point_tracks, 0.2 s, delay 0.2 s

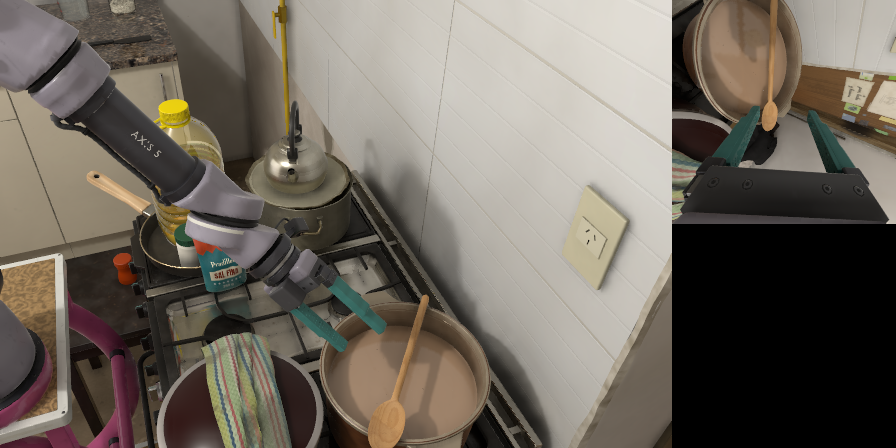R 29 151 821, 71 67 24, 63 -43 -65, 70. Camera 1803, 1 -76 -65
0: (293.3, 276.4, 0.792)
1: (335.7, 342.2, 0.850)
2: (378.2, 321.7, 0.791)

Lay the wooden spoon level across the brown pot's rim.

0: (284.3, 259.0, 0.776)
1: (325.7, 328.5, 0.837)
2: (373.2, 304.1, 0.773)
